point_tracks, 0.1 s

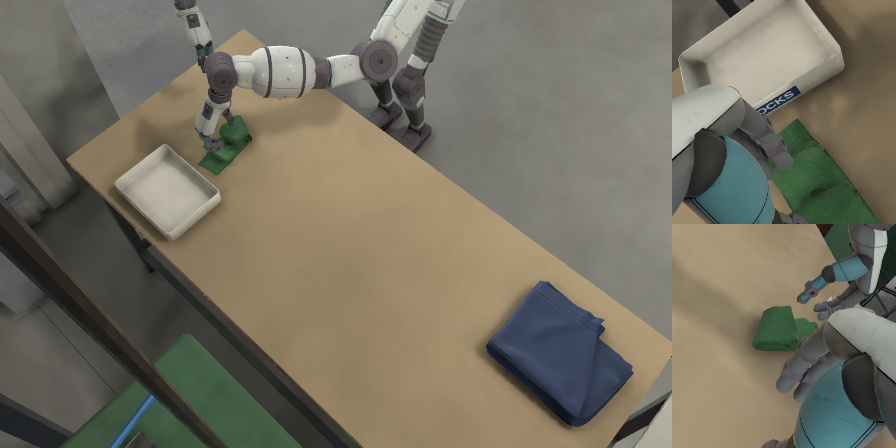R -406 -525 2063, 2 48 88, 28 84 -47, 50, tips 21 23 153, 30 93 154, 6 93 154. L -340 -278 1965, 25 22 94, 61 -79 3, 49, tips 21 -24 154, 30 -93 155, 6 -92 155. Base. Camera 1677, -2 -48 -88
0: (198.6, 28.4, 1.958)
1: (204.2, 48.8, 2.079)
2: (208.4, 64.7, 2.046)
3: (0.021, 0.023, 0.153)
4: (0.030, 0.093, 0.154)
5: (0.006, 0.093, 0.154)
10: (204.7, 115.3, 1.852)
11: (229.0, 121.5, 1.966)
12: (215.1, 139.5, 1.964)
13: (0.021, -0.024, 0.154)
14: (0.030, -0.093, 0.155)
15: (0.006, -0.092, 0.155)
base: (0.000, 0.000, 0.000)

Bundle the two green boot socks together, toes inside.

0: (198.6, 28.5, 1.958)
1: (204.1, 48.8, 2.079)
2: (208.3, 64.7, 2.047)
3: (0.022, 0.023, 0.153)
4: (0.030, 0.094, 0.154)
5: (0.005, 0.094, 0.154)
10: (207.9, 109.0, 1.851)
11: (231.5, 118.1, 1.967)
12: (215.3, 136.2, 1.960)
13: (0.021, -0.022, 0.153)
14: (0.030, -0.094, 0.155)
15: (0.006, -0.095, 0.155)
